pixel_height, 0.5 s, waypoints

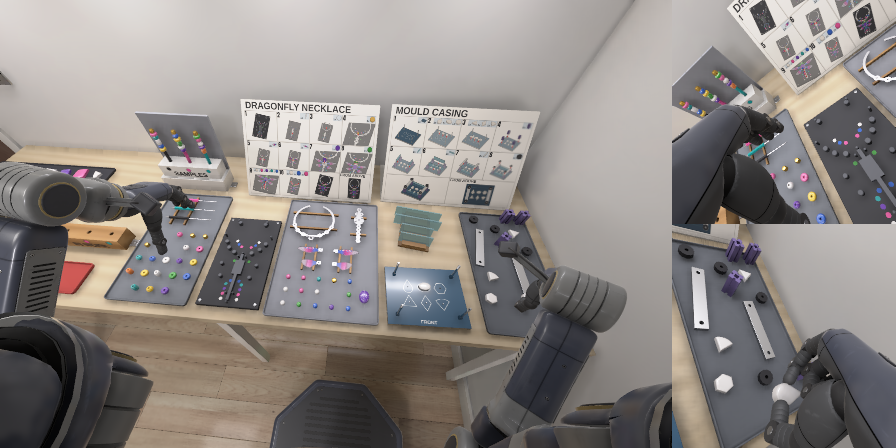R 407 540 210, 0 100 0, 82 0 57, 9, tips 18 30 106, 18 62 108, 6 45 64, -10 43 57, -22 42 51. L -333 434 328, 0 100 0, -9 0 -100, 96, tips 15 12 123, 21 -106 124, 4 -106 125, -13 -107 122, -28 -104 102. Base. Camera 664, 0 79 61, 100 0 0

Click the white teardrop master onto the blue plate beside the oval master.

R527299123500500500491t499503499i500495498m500500500r500500500l501499501 L175224230 B500500500
